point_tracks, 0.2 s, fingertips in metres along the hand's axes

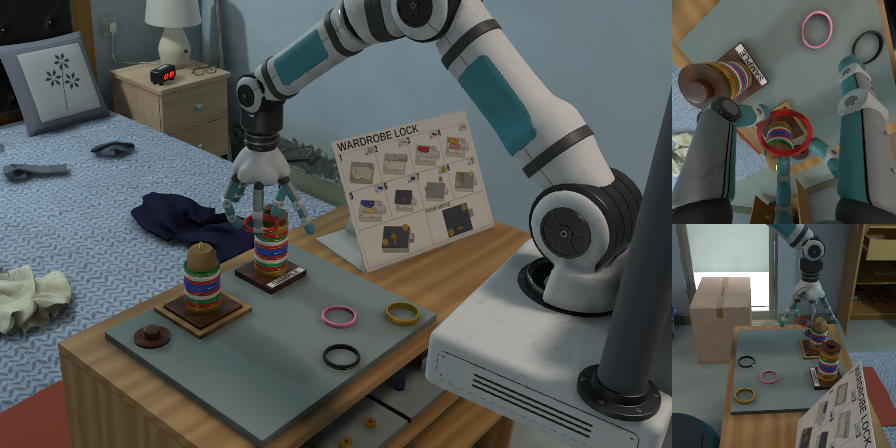R -142 -9 1482, -5 88 47, -60 35 -72, 66, tips 0 -40 146, 94 -30 144, 25 33 146, -25 33 147, -97 -32 142. Base. Camera 908, 5 -88 -47
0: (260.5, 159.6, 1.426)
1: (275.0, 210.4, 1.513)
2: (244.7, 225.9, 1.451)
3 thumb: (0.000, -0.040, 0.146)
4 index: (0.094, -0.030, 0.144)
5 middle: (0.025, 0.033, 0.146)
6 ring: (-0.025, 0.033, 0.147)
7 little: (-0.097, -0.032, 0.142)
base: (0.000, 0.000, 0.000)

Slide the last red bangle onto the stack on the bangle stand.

0: (231.6, 162.0, 1.417)
1: (244.9, 214.5, 1.498)
2: (218.7, 227.3, 1.447)
3 thumb: (0.000, -0.032, 0.144)
4 index: (0.093, -0.030, 0.144)
5 middle: (0.019, 0.027, 0.144)
6 ring: (-0.019, 0.027, 0.145)
7 little: (-0.100, -0.033, 0.140)
